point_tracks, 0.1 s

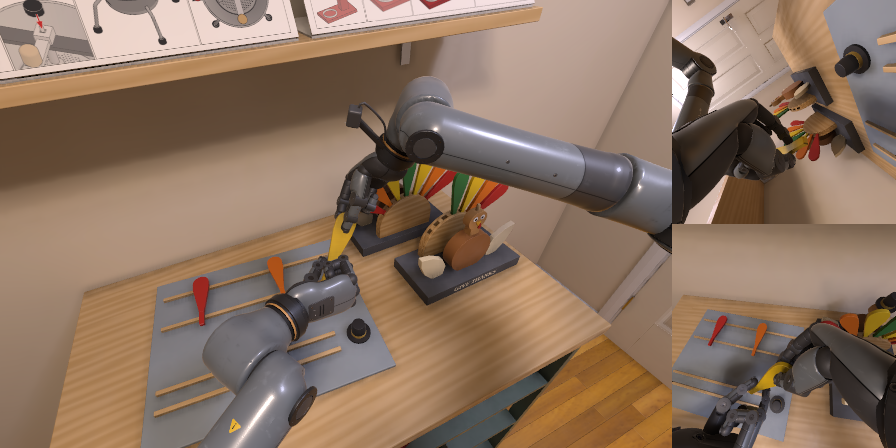R 17 -3 560, -34 93 15, -20 -23 95, 3, tips 17 37 124, 24 57 124, 6 56 125, -13 41 60. L -6 70 557, 0 -52 85, -100 -3 -2, 5, tips 16 -30 123, 25 -58 125, 6 -45 64, -14 -43 56. Camera 592, -5 -76 -64
0: (369.5, 155.1, 0.542)
1: (346.3, 223.0, 0.549)
2: (343.3, 220.0, 0.571)
3: (0.017, 0.037, 0.124)
4: (0.024, 0.057, 0.124)
5: (0.006, 0.056, 0.125)
6: (-0.013, 0.041, 0.060)
10: (330.6, 316.9, 0.455)
11: (324.2, 263.2, 0.557)
12: (338.9, 263.6, 0.558)
13: (0.016, -0.030, 0.123)
14: (0.025, -0.058, 0.125)
15: (0.006, -0.045, 0.064)
16: (-0.014, -0.043, 0.056)

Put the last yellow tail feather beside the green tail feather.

0: (369.4, 155.1, 0.542)
1: (346.0, 222.8, 0.551)
2: (343.4, 220.2, 0.570)
3: (0.018, 0.050, 0.119)
4: (0.024, 0.051, 0.122)
5: (0.006, 0.050, 0.122)
6: (-0.013, 0.041, 0.058)
10: (330.5, 318.7, 0.454)
11: (321.5, 265.0, 0.557)
12: (341.1, 265.4, 0.558)
13: (0.017, -0.022, 0.123)
14: (0.026, -0.067, 0.125)
15: (0.006, -0.045, 0.067)
16: (-0.014, -0.042, 0.059)
